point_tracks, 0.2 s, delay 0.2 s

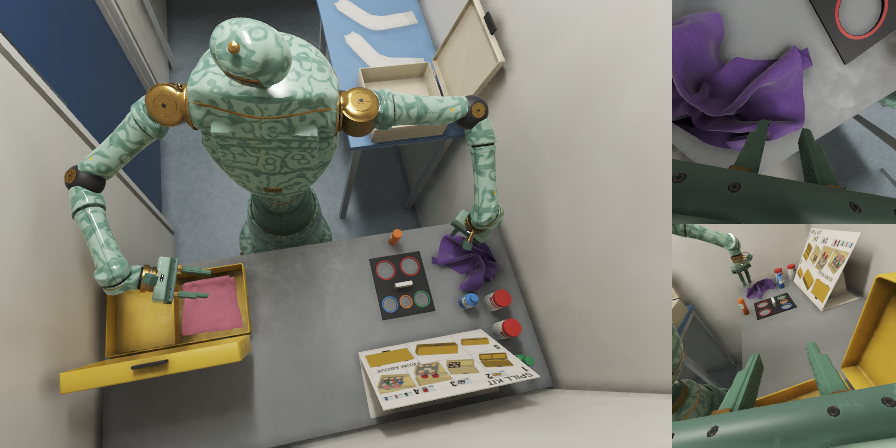R -348 159 1031, 90 16 41, 1 93 -37, 50. L 418 46 1317, -9 37 92, -77 -61 17, 36. Base. Camera 1304, 7 -37 -93
0: (154.5, 278.5, 0.982)
1: (205.3, 270.0, 1.044)
2: (202.2, 296.2, 1.018)
10: (473.3, 223.5, 1.206)
11: (451.6, 231.6, 1.322)
12: (465.1, 241.8, 1.312)
base: (0.000, 0.000, 0.000)

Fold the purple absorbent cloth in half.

0: (154.5, 278.7, 0.982)
1: (205.3, 270.1, 1.044)
2: (202.1, 296.3, 1.018)
10: (494.6, 216.5, 1.223)
11: (471.6, 225.0, 1.338)
12: (485.7, 234.1, 1.330)
